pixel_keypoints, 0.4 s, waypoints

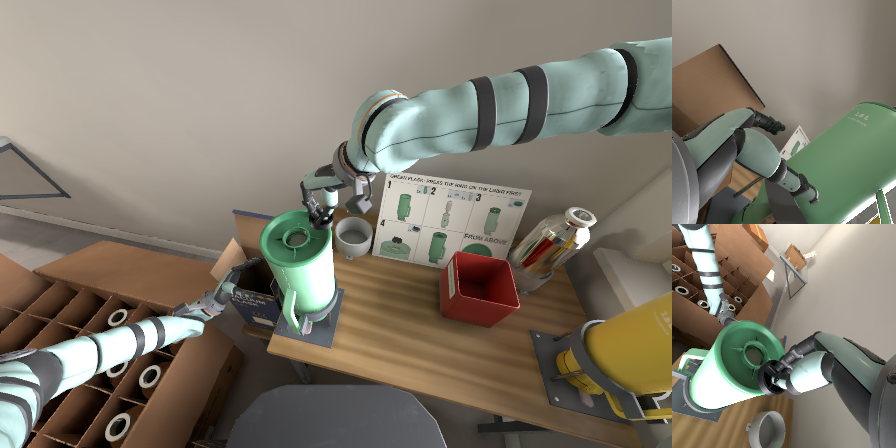R -25 -18 439, 1 66 75, -87 -37 33, 1, tips 13 36 104, 17 49 105, 3 50 105. L -205 132 616, 95 -17 -26, -3 78 -62, 81, tips 13 11 103, 17 -85 105, 3 -90 105. Base. Head 0 45. Camera 734, 0 -66 -75

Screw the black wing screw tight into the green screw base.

R450406499463492503455489495t502511496i500493497m500496499 L380584500t500499500i500496499m500500500 B500500500
